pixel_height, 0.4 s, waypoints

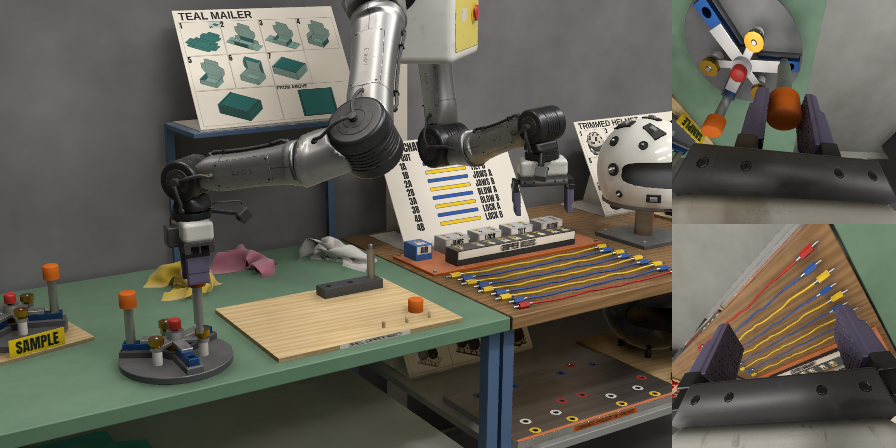R 422 451 1875, 5 100 3, -100 5 5, 94. L -256 484 1555, 1 100 1, 38 0 -93, 30. Base. Camera 672, 0 25 97, 100 2 0

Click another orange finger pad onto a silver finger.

R542206222 L186294156499500500470 B500500500
